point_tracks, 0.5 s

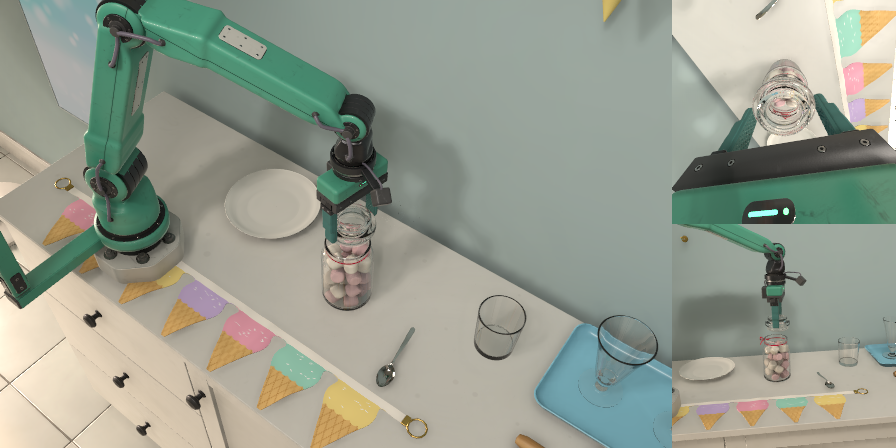R 26 -5 1159, 0 67 74, -75 50 -44, 80. Camera 1066, 0 -67 -74
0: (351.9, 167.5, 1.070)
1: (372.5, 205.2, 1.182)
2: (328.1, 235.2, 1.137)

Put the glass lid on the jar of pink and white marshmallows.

0: (347.7, 180.3, 1.100)
1: (366.0, 217.4, 1.209)
2: (327.1, 243.9, 1.169)
